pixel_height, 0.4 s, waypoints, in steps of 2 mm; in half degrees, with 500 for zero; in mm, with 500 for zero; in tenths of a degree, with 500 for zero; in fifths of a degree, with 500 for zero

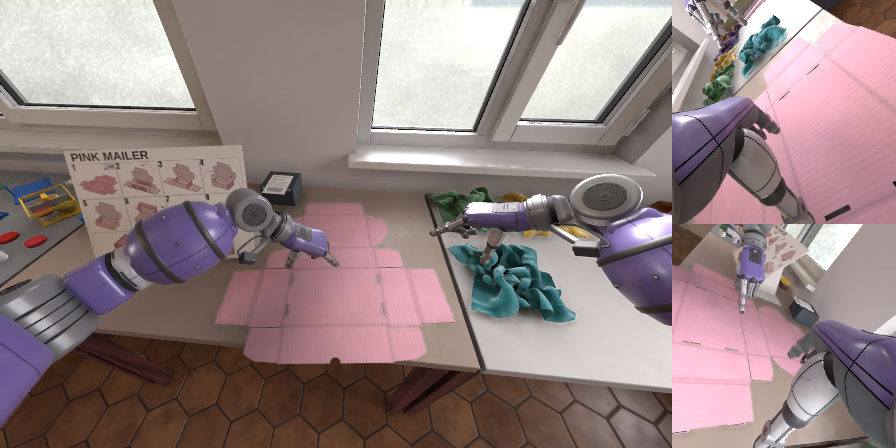R 273 374 330, -18 98 10, -84 -21 50, 72, tips 15 -12 123, 15 106 124, 6 44 74, -10 40 66. L -58 454 339, -3 98 17, -100 -2 -5, 73, tips 15 12 123, 15 -106 124, 6 -44 76, -10 -40 70. Base. Head 0 43. Camera 1307, 0 68 73, 100 0 0

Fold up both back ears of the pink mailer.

R440244455500493500481t500514501i500486500m500500500r500500500 L300258425496491492482t500486501i500512502m500500499r500500496
